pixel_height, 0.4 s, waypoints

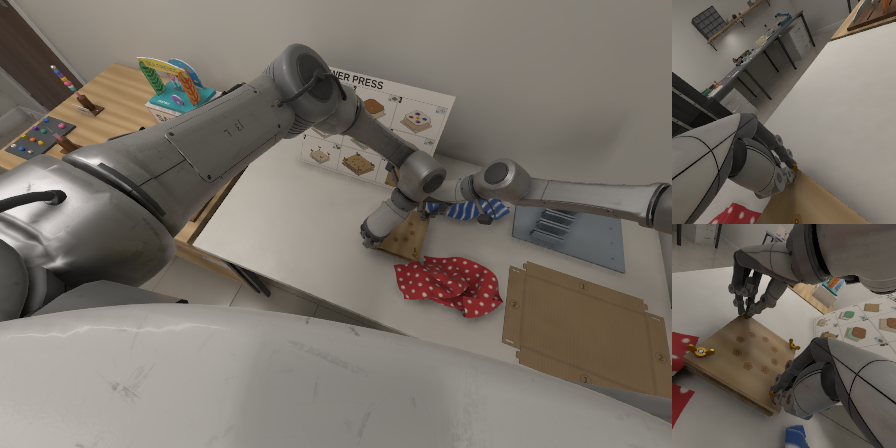R 262 683 396, 0 100 0, -90 0 43, 0, tips 18 47 133, 27 56 136, 7 59 135, -11 47 60. L 100 684 324, 1 100 0, 77 -1 64, 0, tips 18 -46 133, 27 -58 136, 5 -54 133, -11 -46 60. Base. Camera 735, 0 88 47, 100 0 0

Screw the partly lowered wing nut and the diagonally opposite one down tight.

R427212065500488500500t500498499i500502500m500501500r500500500 L372235064500490501500t500502500i500498499m500499500r500500500 B500500500
